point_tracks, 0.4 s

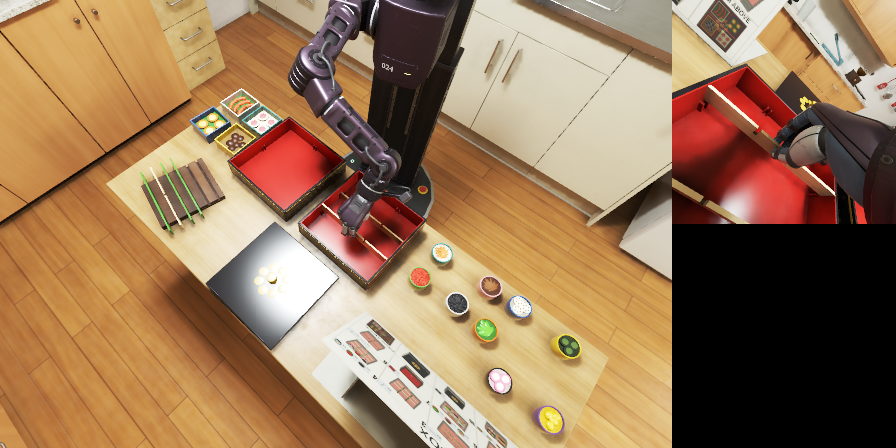R 45 17 914, -7 48 88, -67 63 -39, 1, tips 13 33 105, 20 46 106, 5 46 105, -8 35 50, -18 34 45. Base. Camera 879, 2 -46 -89
0: (358.3, 205.5, 0.809)
1: (355.0, 227.2, 0.918)
2: (349.8, 232.3, 0.910)
3: (0.013, 0.033, 0.105)
4: (0.020, 0.046, 0.106)
5: (0.005, 0.046, 0.105)
6: (-0.008, 0.035, 0.050)
7: (-0.018, 0.034, 0.045)
base: (0.000, 0.000, 0.000)

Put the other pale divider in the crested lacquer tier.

0: (356.8, 205.7, 0.810)
1: (354.5, 227.5, 0.919)
2: (349.5, 232.6, 0.911)
3: (0.013, 0.039, 0.103)
4: (0.019, 0.042, 0.104)
5: (0.005, 0.043, 0.104)
6: (-0.008, 0.034, 0.051)
7: (-0.018, 0.033, 0.045)
